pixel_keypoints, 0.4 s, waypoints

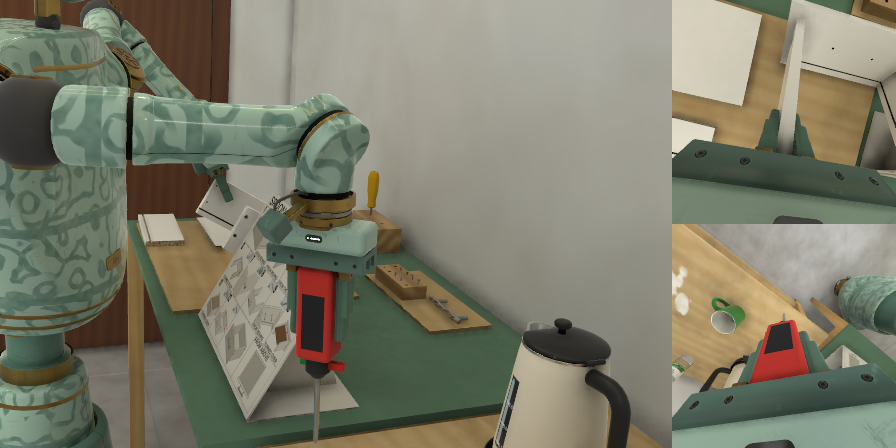R -18 112 837, -3 96 27, -93 -13 33, 42. L -263 -69 1808, 31 86 41, 37 29 -88, 15. Base. Camera 644, 7 -96 -28

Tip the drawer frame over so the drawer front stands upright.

R486492500505652502462640498 L364416501373489499371485495 B500499499
